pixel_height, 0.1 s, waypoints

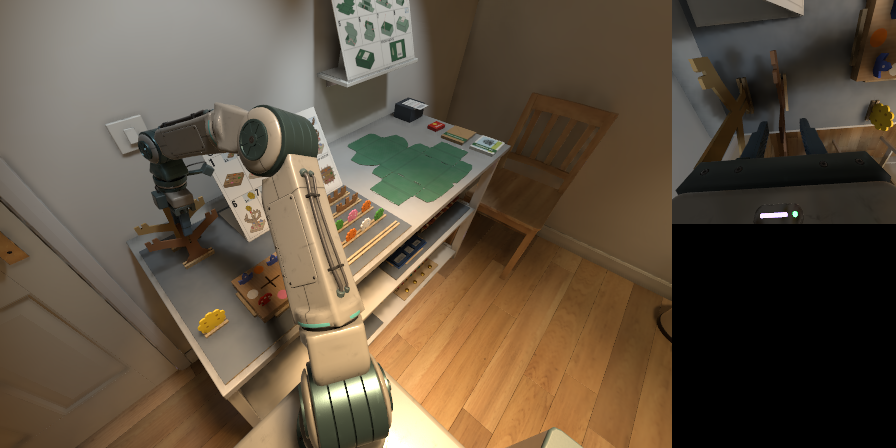R -405 536 541, -12 99 -12, 71 0 -71, 44. Base. Camera 684, 0 70 71, 100 0 0

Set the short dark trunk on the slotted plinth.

R184229132500500500500 B500500499
